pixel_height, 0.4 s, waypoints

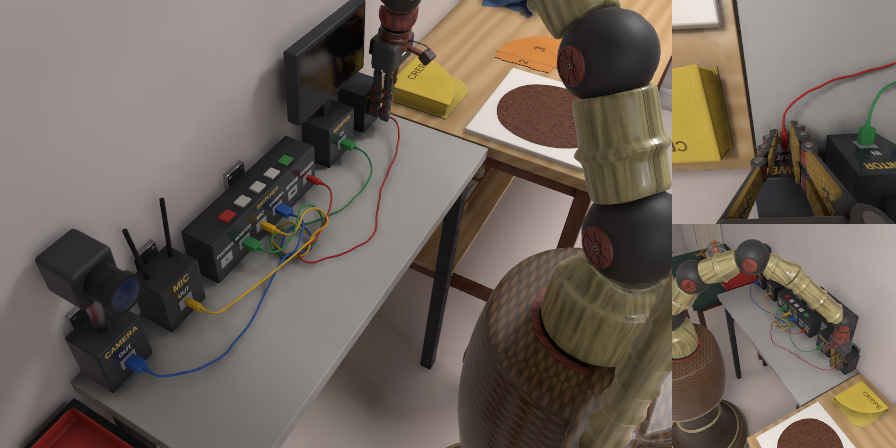R 105 852 1216, -7 100 4, -53 -1 -85, 18. Base. Camera 910, 0 71 71, 100 0 0

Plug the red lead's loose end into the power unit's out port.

R383107057500500500526 B500500500
